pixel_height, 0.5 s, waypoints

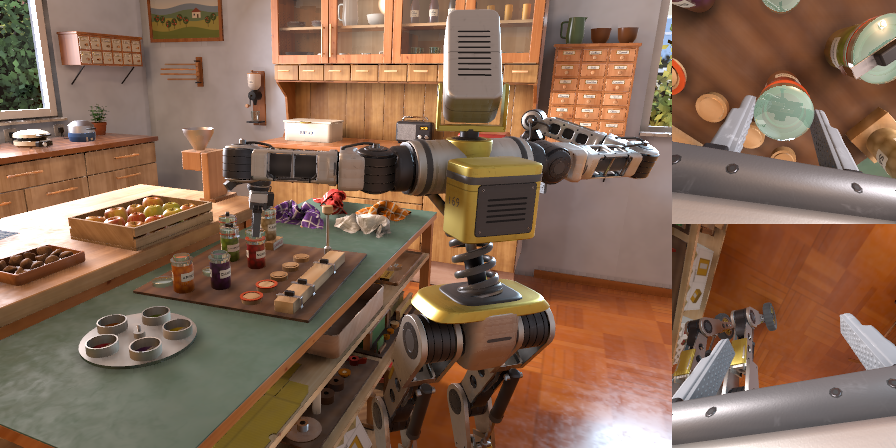R 577 327 1516, 0 100 0, 96 0 28, 110. L -232 432 1432, -10 99 -2, -19 0 98, 57. Base. Camera 555, 0 28 96, 100 -1 0

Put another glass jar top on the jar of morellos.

R525189228 L255232112500500500494 B500500500
